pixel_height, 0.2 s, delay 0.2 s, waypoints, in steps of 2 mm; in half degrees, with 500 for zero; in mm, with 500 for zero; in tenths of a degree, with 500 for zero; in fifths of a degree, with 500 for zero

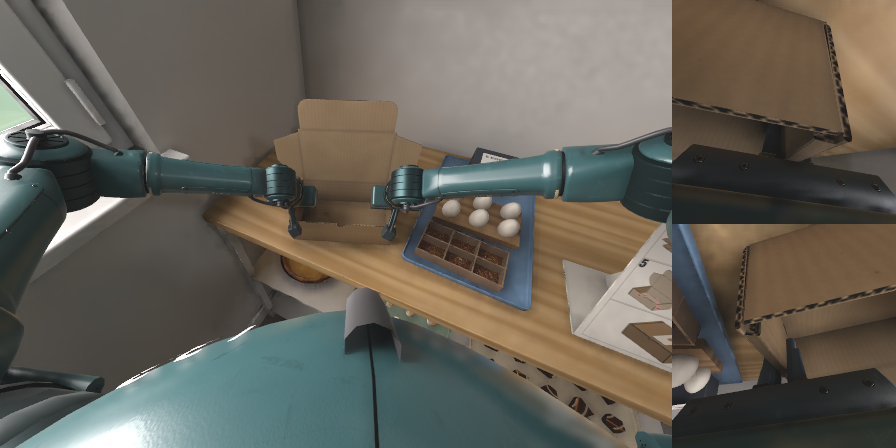R 141 466 453, 5 82 57, -100 1 9, 9. L -97 485 479, 5 82 57, -100 0 8, 9. Base. Head 6 50. Camera 1356, 0 77 64, 100 0 0

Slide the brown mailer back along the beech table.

R389205442500500501496 L301205431500500500491 B500500500 E503499
